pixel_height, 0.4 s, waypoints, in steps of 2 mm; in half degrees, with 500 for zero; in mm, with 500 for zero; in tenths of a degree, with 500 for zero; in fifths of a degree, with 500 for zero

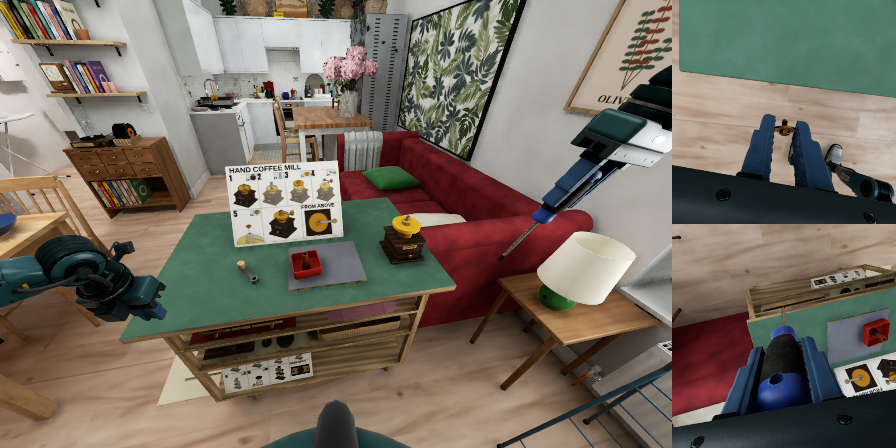R 361 171 316, -24 97 11, -94 -20 -26, 32. L -399 442 289, -1 98 21, 100 -1 8, 18. Base. Head 0 35. Camera 1414, 0 57 82, 100 0 0

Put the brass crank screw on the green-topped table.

R562197622500500500468 L153313486500500500482 B521492511
